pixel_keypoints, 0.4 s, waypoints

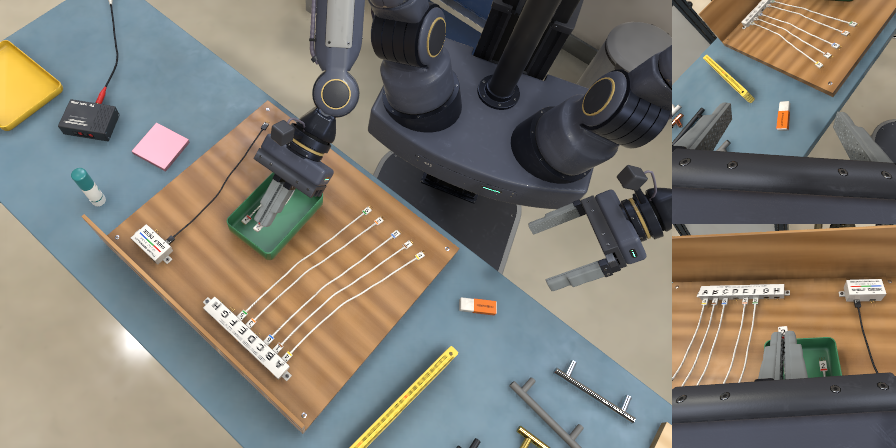R -113 -11 860, -50 83 25, -80 -56 21, 2. L 319 44 820, -82 39 41, 5 -67 74, 110. Camera 870, 4 -42 -91

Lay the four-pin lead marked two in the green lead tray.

R466408526437509526424495527 L790496500698499500719590500
